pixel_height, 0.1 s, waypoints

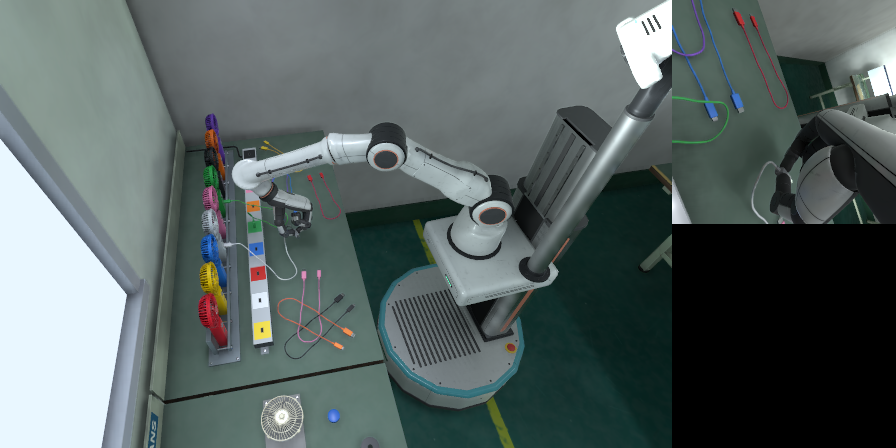R -142 1074 843, 9 91 -41, 83 16 54, 0, tips 24 53 154, 26 77 156, 9 64 89, -15 61 80, -31 59 73. Base. Camera 1137, -1 77 64, 100 1 0

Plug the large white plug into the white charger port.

R293236067499527503501t501509496i501492496m500500500r500500499l500499501 B500500500
